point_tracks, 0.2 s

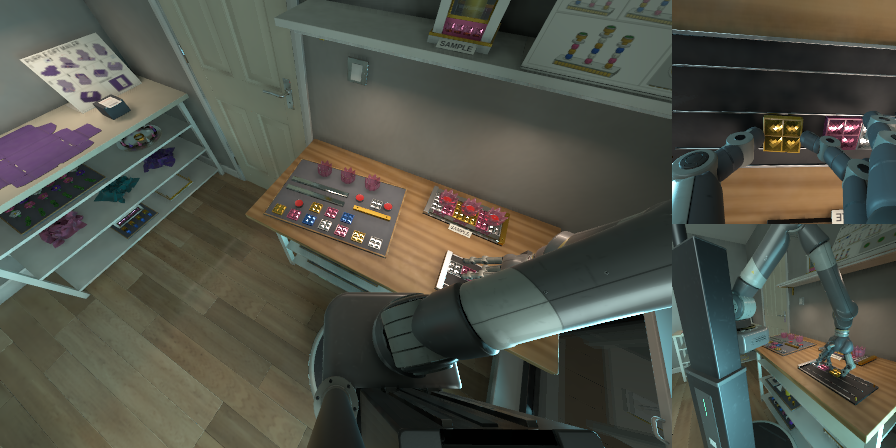R 564 207 799, -7 50 87, -87 -45 19, 42, tips 0 -36 176, 30 99 175, 0 30 177, -30 108 170. Camera 825, 0 -53 -85
0: (519.4, 270.6, 0.695)
1: (502.1, 285.5, 0.793)
2: (484.6, 276.8, 0.804)
3: (0.000, -0.036, 0.176)
4: (0.030, 0.099, 0.175)
5: (0.000, 0.030, 0.177)
6: (-0.030, 0.108, 0.170)

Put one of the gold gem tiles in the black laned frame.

0: (518.9, 270.9, 0.696)
1: (499.5, 284.6, 0.796)
2: (486.3, 278.1, 0.805)
3: (0.000, -0.023, 0.173)
5: (0.000, 0.013, 0.173)
